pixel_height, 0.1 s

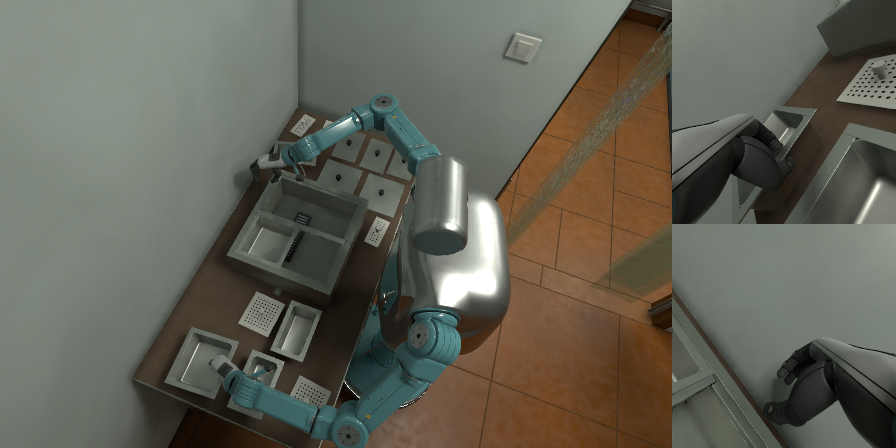R -160 1219 906, -21 98 2, -97 -21 10, 39, tips 15 20 124, 21 74 126, 4 74 125. L -239 1373 291, -12 99 9, 79 15 -60, 0, tips 19 -48 118, 16 -59 122, 3 -55 119. Base. Camera 1426, 6 86 51, 100 -7 0

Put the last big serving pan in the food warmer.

R264177207500500500499t500500500i500500500m500500500 L225369052501499499500t502468476i504519491m502518488 B500500500
